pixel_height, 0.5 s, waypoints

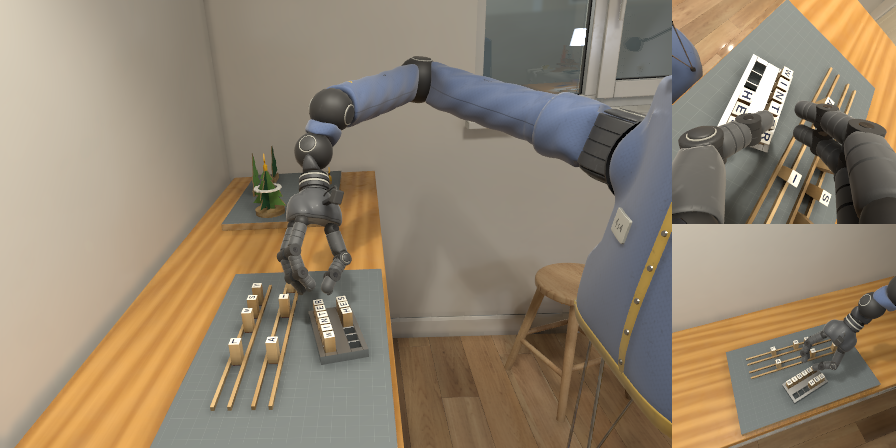R -63 427 797, -2 76 -65, -83 -37 -41, 22, tips 0 -23 177, 15 21 178, -15 22 179. Base. Camera 543, -2 37 93, 100 6 0

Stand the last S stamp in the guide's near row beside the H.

R256279103500519500501t500500500i500500500m500499500 B500500500
